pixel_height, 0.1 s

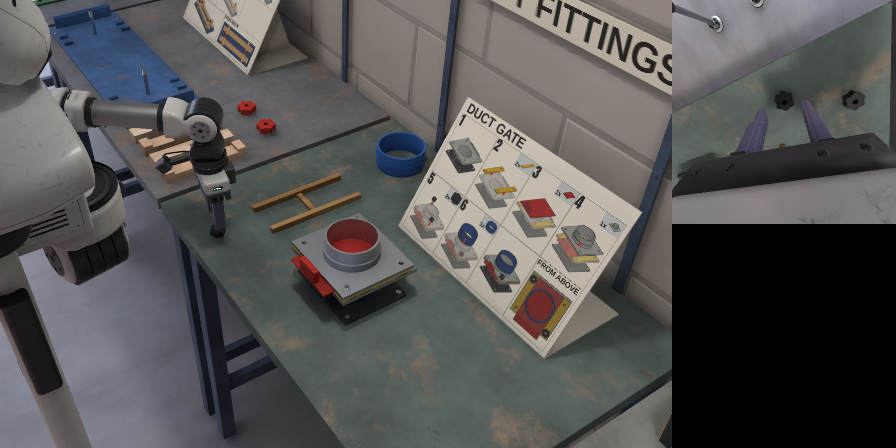R -235 973 1171, 1 100 0, -37 0 93, 47. Base. Camera 1030, 0 65 76, 100 -1 0

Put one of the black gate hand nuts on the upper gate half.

R215218045500501500500 B500500500
